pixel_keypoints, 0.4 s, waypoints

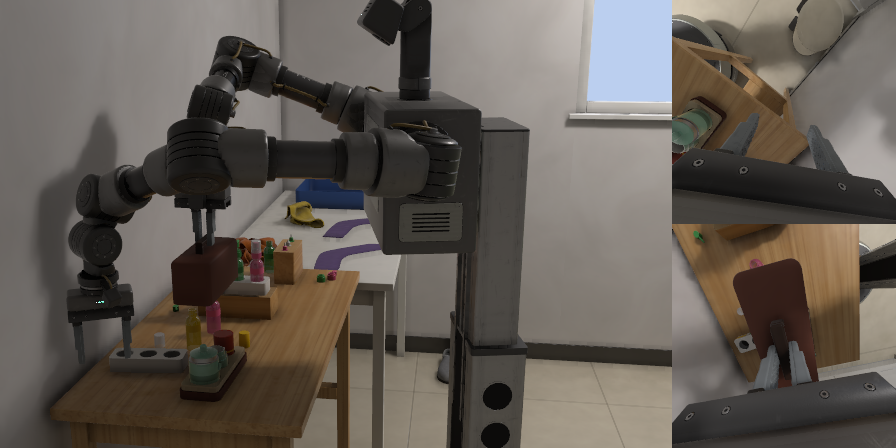R -281 33 1667, 0 97 26, 99 4 -17, 15. L -417 233 1399, 0 97 25, -95 8 -30, 68. Camera 733, 0 -97 -26

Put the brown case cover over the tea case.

R371490446368574447380575448 L264597500244696500294686500
